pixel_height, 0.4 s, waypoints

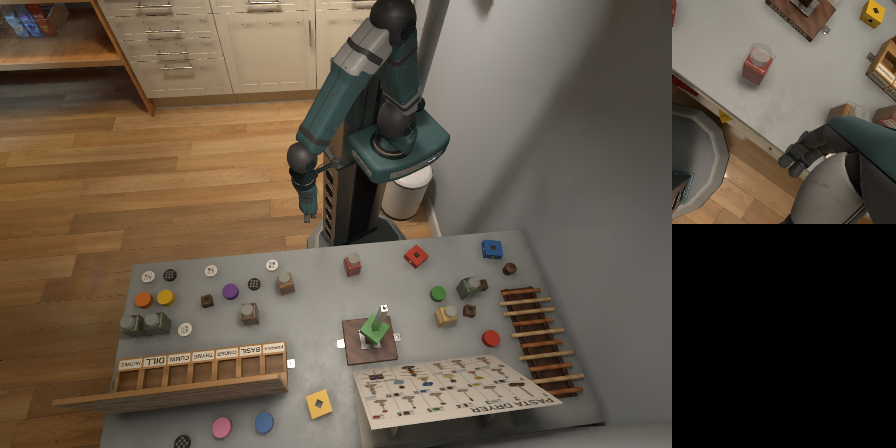R -47 913 625, -1 80 60, 1 60 -80, 68, tips 15 5 124, 21 89 126, 4 88 125. Base. Camera 1115, 3 86 51, 100 -3 0

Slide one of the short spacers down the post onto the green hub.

R310199202500500500501t500500500i500500500m500500500 B500500628
